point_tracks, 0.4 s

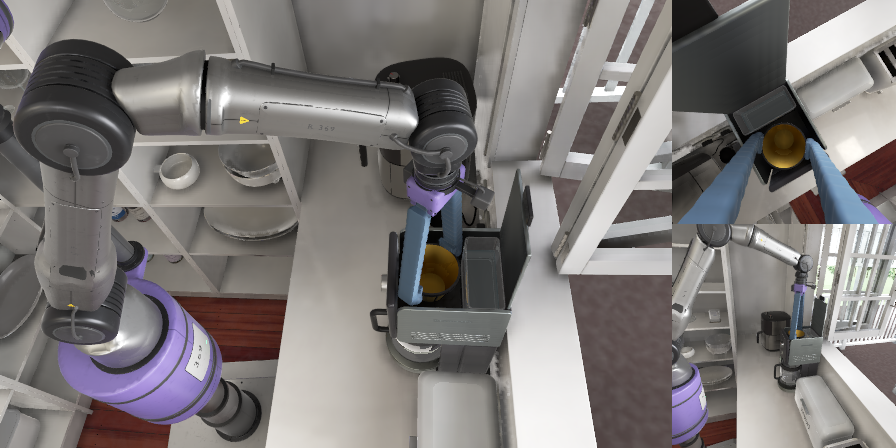R 188 88 981, 14 53 84, -66 68 -32, 107. Camera 1325, -13 -53 -84
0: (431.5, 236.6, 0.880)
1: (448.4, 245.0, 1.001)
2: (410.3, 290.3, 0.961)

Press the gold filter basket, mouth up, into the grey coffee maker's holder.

0: (431.1, 239.0, 0.888)
1: (447.6, 247.6, 1.009)
2: (410.7, 291.4, 0.969)
